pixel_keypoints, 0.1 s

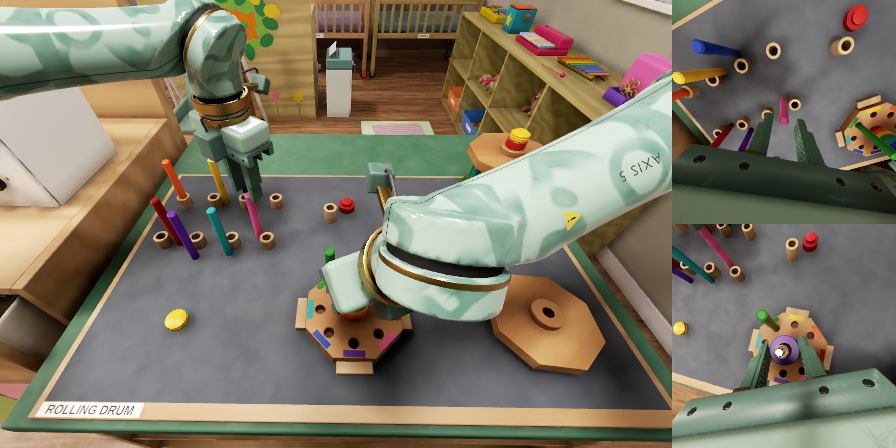R 26 72 381, -20 27 94, 92 -29 28, 38. L -145 -59 475, 0 69 72, 81 43 -41, 30. Base. Head 0 46. Camera 440, 0 -69 -72

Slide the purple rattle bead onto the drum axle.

R553563501512585515525577487 L393357531422465528403449523 B500500500
